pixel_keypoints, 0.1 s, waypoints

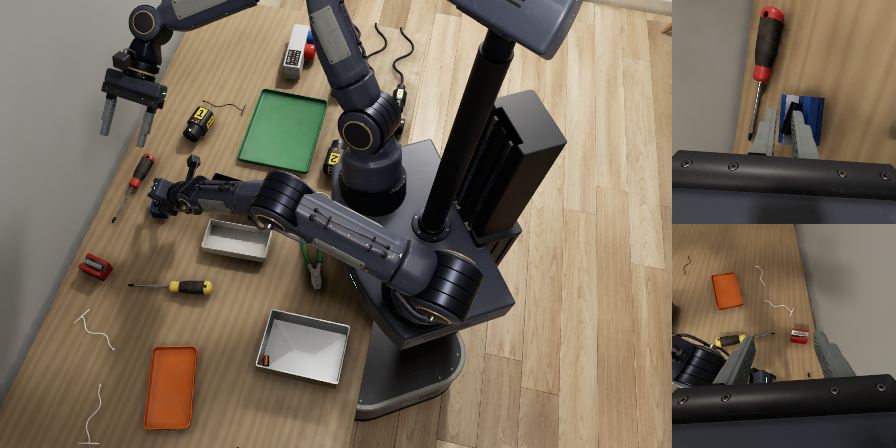R -431 -180 1147, -31 93 18, -95 -31 -6, 64. L -445 -68 1428, -63 -2 78, 72 38 59, 16. Base. Camera 1290, 4 -48 -88

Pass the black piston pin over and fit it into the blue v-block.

R303281500308376500268357500 L346453490333460491321451491 B500500500
